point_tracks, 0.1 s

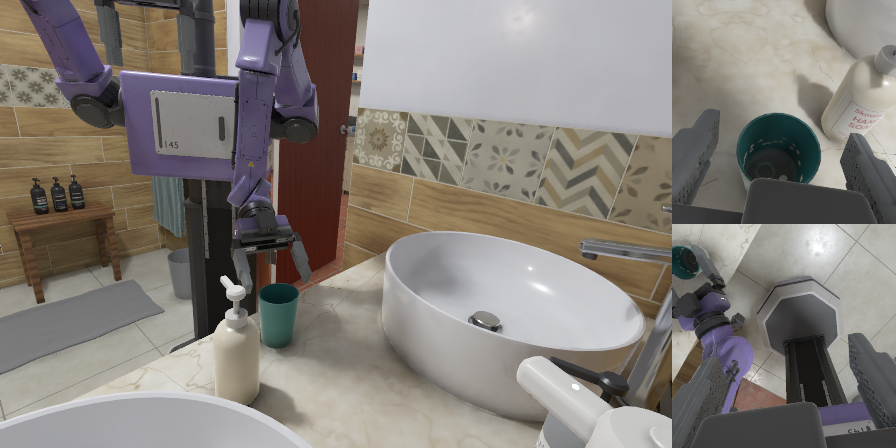R -277 -245 510, -8 94 34, -99 -6 -9, 94. L -100 93 585, 37 76 -53, -88 9 -47, 94. Camera 413, 8 -94 -34
0: (141.4, -36.3, 0.469)
1: (189.5, 63.1, 0.515)
2: (110.2, 55.6, 0.505)
10: (259.2, 224.1, 0.649)
11: (243.4, 283.1, 0.558)
12: (306.9, 272.0, 0.612)

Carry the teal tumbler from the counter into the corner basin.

0: (141.4, -36.3, 0.470)
1: (189.4, 63.0, 0.515)
2: (110.2, 55.5, 0.505)
10: (260.2, 237.6, 0.649)
11: (244.6, 298.9, 0.558)
12: (308.0, 286.3, 0.612)
